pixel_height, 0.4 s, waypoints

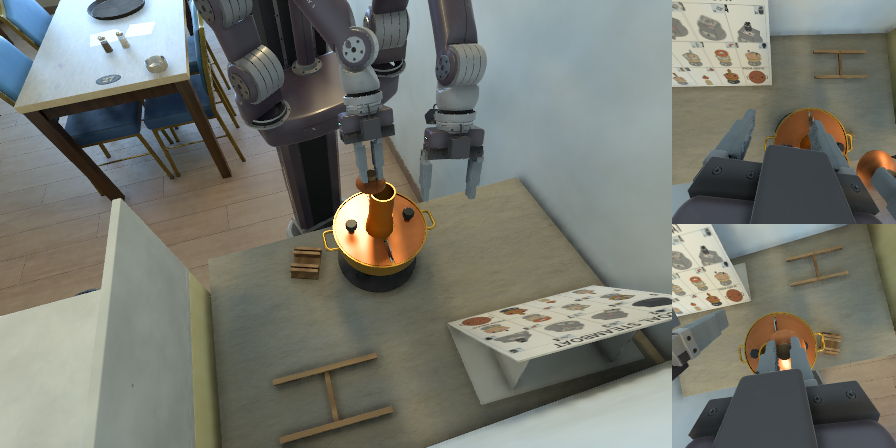R 44 495 453, 10 88 -47, -98 0 -22, 20. L 192 514 415, 1 87 -50, -100 0 -3, 78. Base. Camera 877, -4 83 56, 100 5 0

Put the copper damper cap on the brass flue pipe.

R385172357501500500480 L447191363 B500500500
